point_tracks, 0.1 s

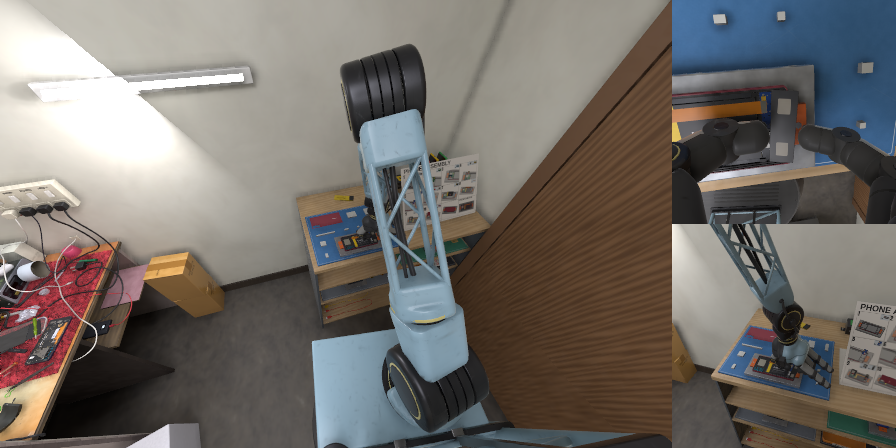R 176 54 1031, 9 51 85, 98 -19 2, 23, tips 0 -24 158, 30 122 159, 0 22 160, -30 125 157. Camera 852, 0 -66 -75
0: (374.9, 221.3, 0.929)
1: (368.7, 235.7, 1.031)
2: (377.7, 233.9, 1.032)
3: (0.000, -0.024, 0.158)
4: (0.030, 0.122, 0.159)
5: (0.000, 0.022, 0.160)
6: (-0.030, 0.125, 0.157)

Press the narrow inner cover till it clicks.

0: (374.7, 221.9, 0.932)
1: (368.5, 236.2, 1.034)
2: (377.6, 234.4, 1.035)
4: (0.030, 0.126, 0.156)
